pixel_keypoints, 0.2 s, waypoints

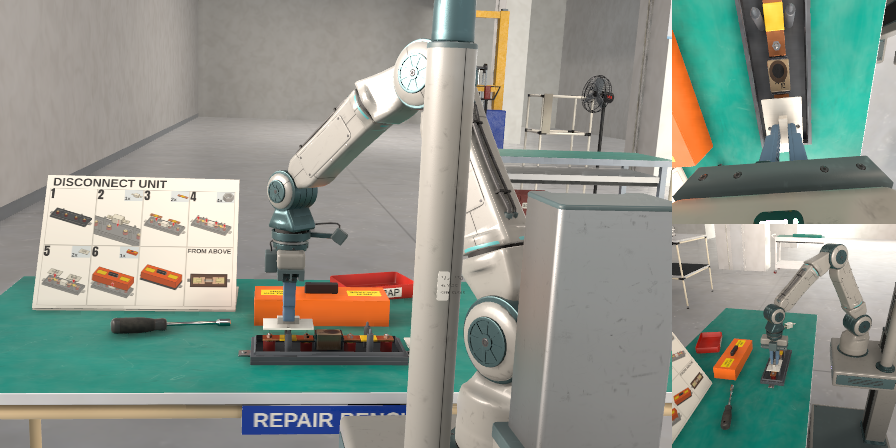R -85 160 1351, -4 98 18, 9 18 -98, 11. Base. Camera 1339, 4 -98 -18

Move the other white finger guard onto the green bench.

R447524497445619494444623502 B500500500
